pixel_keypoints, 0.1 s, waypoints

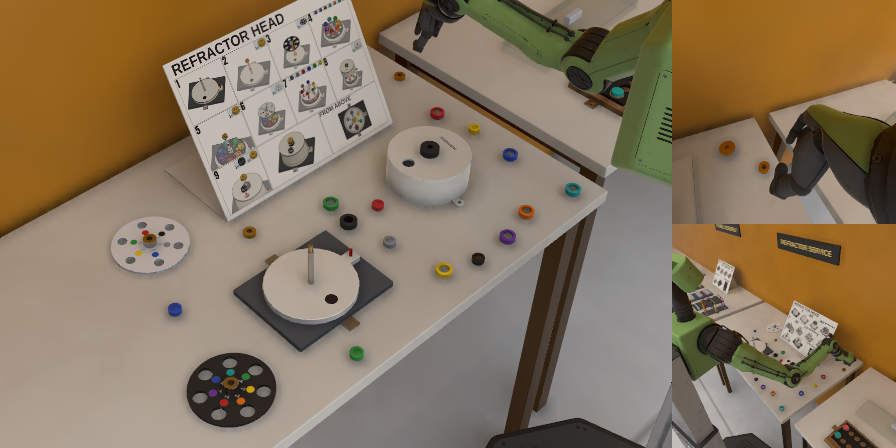R 162 -371 2077, -36 68 64, 10 -65 75, 21, tips 17 22 106, 17 72 107, 6 44 74, -10 40 66. Base. Camera 1286, 1 -71 -70

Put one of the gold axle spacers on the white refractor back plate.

R599159504574239502574222505t500500500i500500500m500500500r500500500 B515500500
